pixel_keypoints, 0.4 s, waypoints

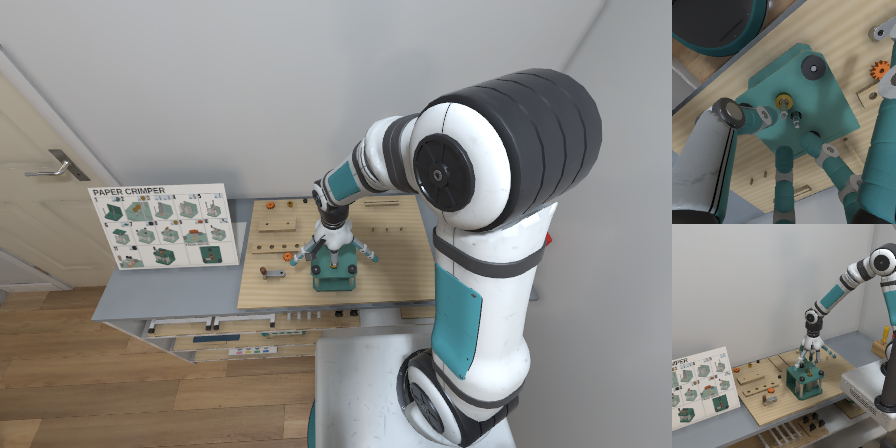R -6 79 804, 0 58 81, -5 -81 58, 30, tips 0 -23 147, 112 -36 129, 14 19 147, -13 19 146, -113 -36 129. Base. Camera 905, 0 -59 -81

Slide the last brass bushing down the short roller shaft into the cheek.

R497504500498549503498531497i500500500m500500500r500499500l500500500 B500506500
